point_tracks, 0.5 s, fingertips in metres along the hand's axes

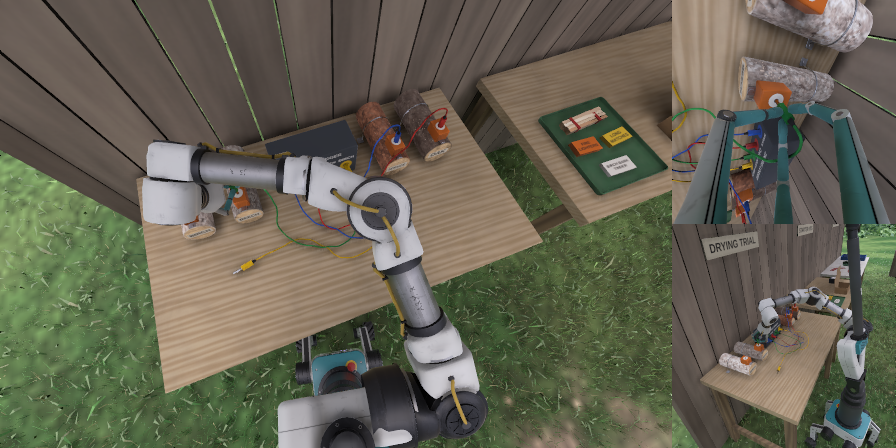R -287 -99 763, 0 -21 98, -9 -97 -21, 12, tips 0 -8 198, 13 6 199, -13 5 200. Base. Camera 847, 0 -36 -93
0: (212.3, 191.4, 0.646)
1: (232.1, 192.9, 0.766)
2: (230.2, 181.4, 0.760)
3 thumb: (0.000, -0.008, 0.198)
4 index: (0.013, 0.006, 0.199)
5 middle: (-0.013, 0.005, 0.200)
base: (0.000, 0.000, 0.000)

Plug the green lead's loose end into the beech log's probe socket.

0: (213.3, 193.2, 0.652)
1: (232.5, 192.4, 0.772)
2: (231.3, 185.3, 0.768)
3 thumb: (0.000, -0.005, 0.197)
4 index: (0.003, 0.002, 0.196)
5 middle: (-0.002, 0.001, 0.196)
